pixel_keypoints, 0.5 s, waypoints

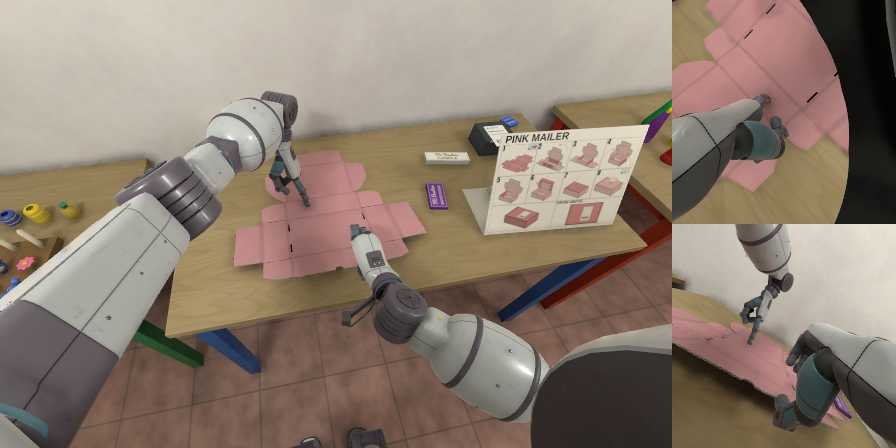R 58 77 775, -10 8 99, -17 -98 6, 38, tips 19 21 139, 24 96 141, 7 62 114. L -214 -117 936, -66 56 50, -75 -50 -44, 0, tips 43 -102 107, 38 -185 109, 8 -50 80. Base. Head -9 54. Camera 1531, 0 -59 -81

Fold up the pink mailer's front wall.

R530542501523559501519522501t500503499i500500500m500517517 L457412510430445505436450506t500500500i498514517m500500500
